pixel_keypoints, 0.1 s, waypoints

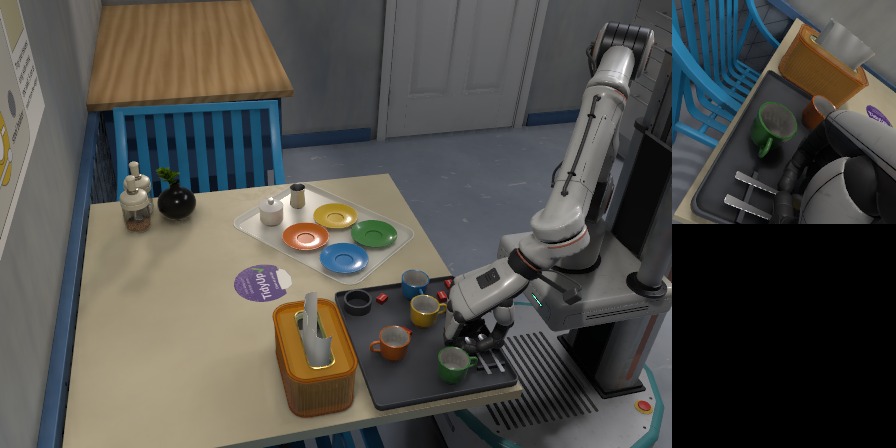R 267 246 1235, 2 83 56, -99 8 -8, 0, tips 25 55 155, 27 76 157, 9 61 105, -14 57 94, -30 55 85. Base. Camera 1655, 3 -82 -57

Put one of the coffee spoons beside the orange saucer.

R645606490643676491632677491t500502498i500497497m500500495r500500495l501500495 B500500500
